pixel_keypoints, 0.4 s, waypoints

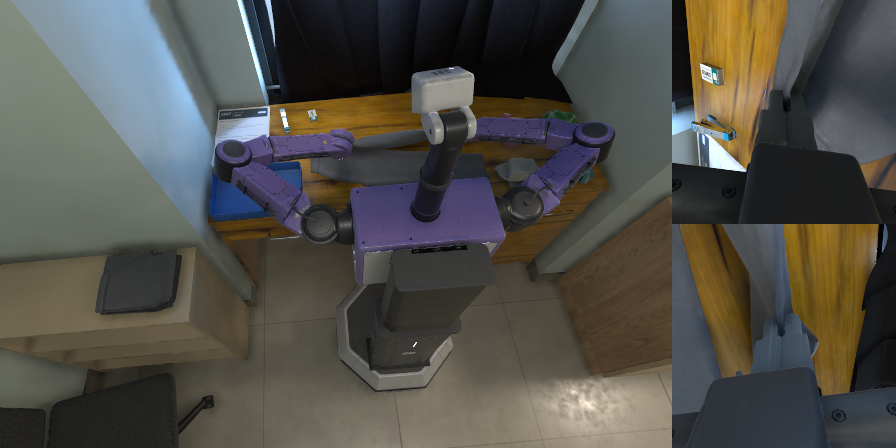R 392 -337 1393, -2 -20 98, -9 -98 -20, 4. L 8 -285 1378, -2 -20 98, 9 98 20, 4. Base. Camera 1179, -4 -47 -88

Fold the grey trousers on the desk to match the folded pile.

R619382497609388498609373496 L503395507503395505502389506 B499500500
